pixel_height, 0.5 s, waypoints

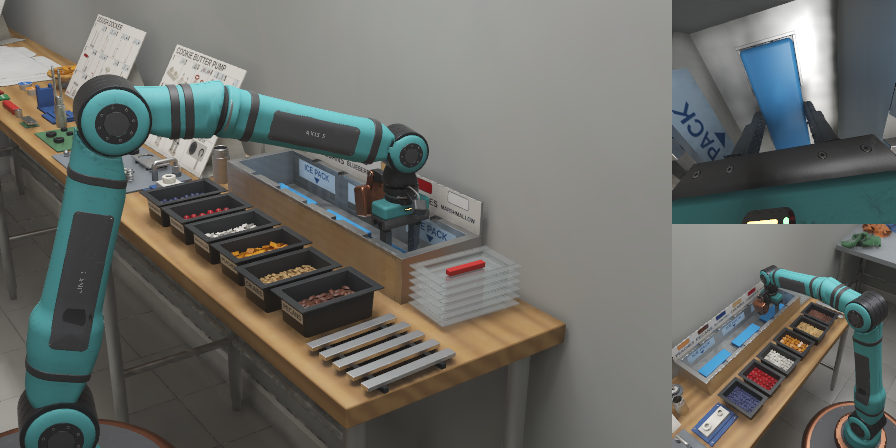R 124 753 1663, 0 100 0, -83 0 -55, 54. Camera 782, 0 38 92, 100 1 0

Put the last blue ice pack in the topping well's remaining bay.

R399255028500500500511
